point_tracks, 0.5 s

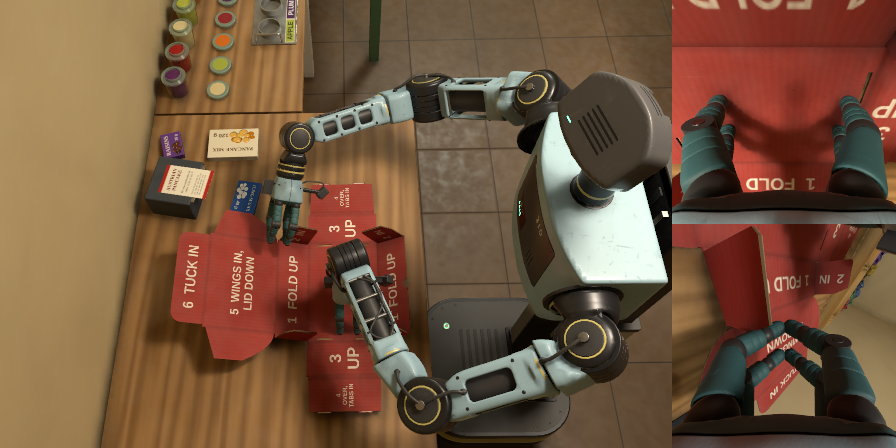R -125 30 1374, -18 97 15, 25 20 -95, 0, tips 17 -6 130, 19 7 130, -19 7 130, -19 -6 130. L 27 169 1387, 2 46 89, 0 89 -46, 112, tips 19 67 131, 19 -66 131, -19 -66 131, -19 66 131. Base. Camera 2184, -3 -46 -89
0: (287.3, 182.7, 1.356)
1: (277.0, 235.6, 1.383)
2: (278.6, 237.6, 1.365)
3: (0.017, -0.006, 0.130)
4: (0.019, 0.007, 0.130)
5: (-0.019, 0.007, 0.130)
6: (-0.019, -0.006, 0.130)
10: (347.1, 278.9, 1.281)
11: (347.5, 328.6, 1.357)
12: (346.7, 272.2, 1.418)
13: (0.019, 0.067, 0.131)
14: (0.019, -0.066, 0.131)
15: (-0.019, -0.066, 0.131)
16: (-0.019, 0.066, 0.131)
base: (0.000, 0.000, 0.000)

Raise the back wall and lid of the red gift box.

0: (315.5, 182.7, 1.347)
1: (311.1, 236.4, 1.379)
2: (311.8, 238.4, 1.360)
3: (0.018, -0.004, 0.129)
4: (0.019, 0.003, 0.129)
5: (-0.019, 0.004, 0.129)
6: (-0.019, -0.004, 0.129)
10: (347.7, 281.0, 1.291)
11: (348.0, 328.5, 1.368)
12: (347.3, 276.7, 1.426)
13: (0.018, 0.061, 0.134)
14: (0.019, -0.060, 0.133)
15: (-0.019, -0.062, 0.133)
16: (-0.019, 0.059, 0.134)
